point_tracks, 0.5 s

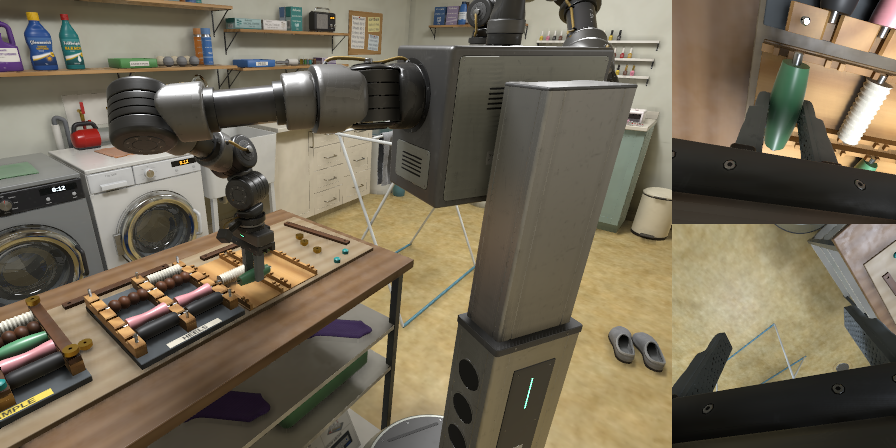R 378 -344 1122, -1 92 40, -93 13 -34, 110. L -195 117 976, -1 92 40, -75 -27 61, 28. Base. Camera 582, 1 -92 -40
0: (479.8, 49.9, 1.075)
1: (492.2, 96.7, 1.144)
2: (453.3, 98.2, 1.101)
10: (249.6, 226.0, 0.928)
11: (247.0, 268.6, 0.990)
12: (259.6, 275.6, 0.962)
base: (0.000, 0.000, 0.000)

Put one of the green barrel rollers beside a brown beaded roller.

0: (479.8, 49.8, 1.074)
1: (492.1, 96.7, 1.144)
2: (453.3, 98.2, 1.100)
10: (202.9, 219.1, 0.916)
11: (204.4, 265.3, 0.966)
12: (209.1, 268.3, 0.954)
base: (0.000, 0.000, 0.001)
